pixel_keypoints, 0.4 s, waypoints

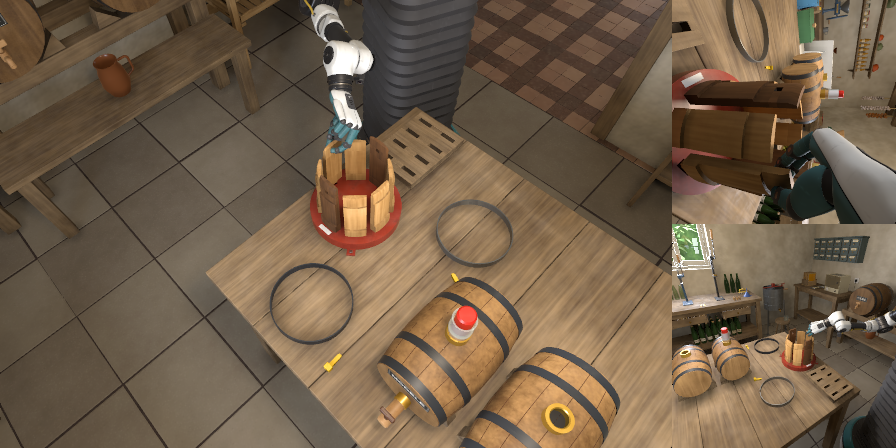R -7 -202 1230, -49 79 38, 67 61 -41, 8, tips 14 34 124, 24 56 126, 6 58 125, -10 42 56, -22 41 51. Base. Camera 1909, -5 -52 -85

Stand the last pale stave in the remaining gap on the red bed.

R520326508494384506499389509t503519493i498490496m500493497r500500500l501499500 B500500500
